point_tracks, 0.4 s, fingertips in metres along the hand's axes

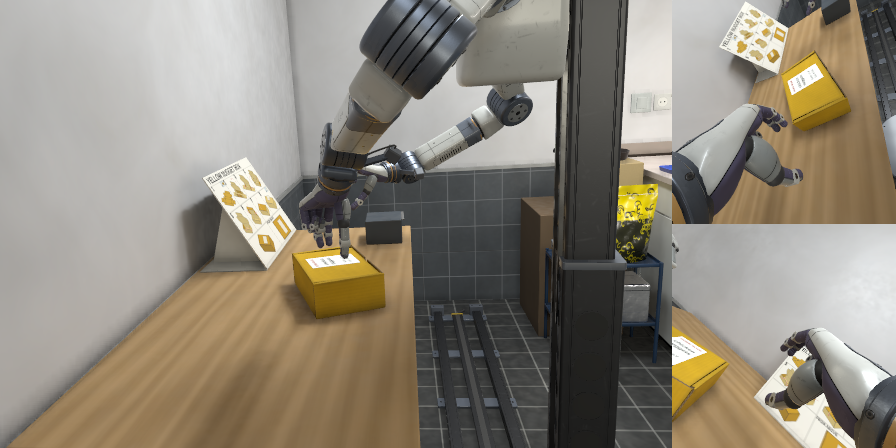R 22 -79 1485, -65 75 -14, -64 -64 -44, 73, tips 15 3 125, 24 90 126, 6 91 125, -10 41 66, -21 39 59. L -4 40 1039, 7 97 24, 42 19 -89, 73, tips 15 -3 124, 24 -91 125, 6 -91 125, -10 -40 66, -21 -39 59. Base. Camera 1275, -7 -97 -24
0: (371.8, 161.0, 1.503)
1: (354.0, 204.8, 1.506)
2: (332.2, 182.0, 1.465)
3 thumb: (0.015, 0.003, 0.125)
4 index: (0.024, 0.090, 0.126)
5 middle: (0.006, 0.091, 0.125)
6 ring: (-0.010, 0.041, 0.066)
7 little: (-0.021, 0.039, 0.059)
10: (328.6, 181.5, 1.010)
11: (343.6, 250.2, 0.998)
12: (323.1, 239.0, 1.080)
13 thumb: (0.015, -0.003, 0.124)
14 index: (0.024, -0.091, 0.125)
15 middle: (0.006, -0.091, 0.125)
16 ring: (-0.010, -0.040, 0.066)
17 little: (-0.021, -0.039, 0.059)
base: (0.000, 0.000, 0.000)

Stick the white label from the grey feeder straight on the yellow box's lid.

done
